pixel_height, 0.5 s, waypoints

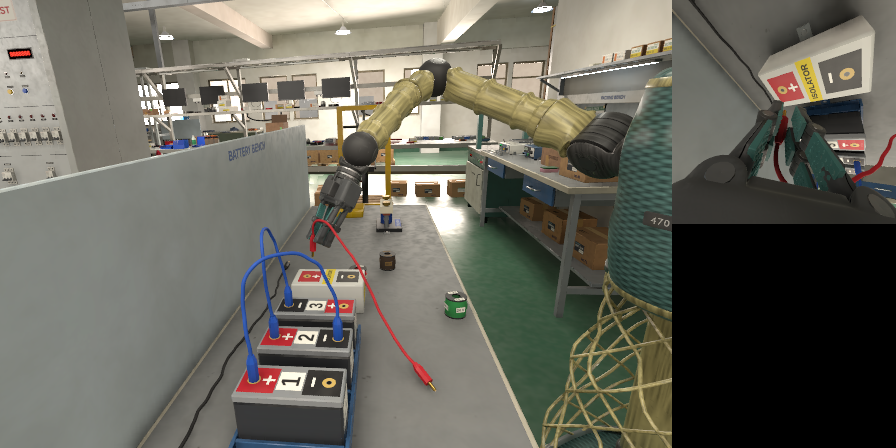R -49 287 836, -45 84 -31, 67 8 -74, 15. Base. Camera 460, -1 29 96, 100 4 0

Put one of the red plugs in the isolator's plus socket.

R313247142499500490485 B500500500
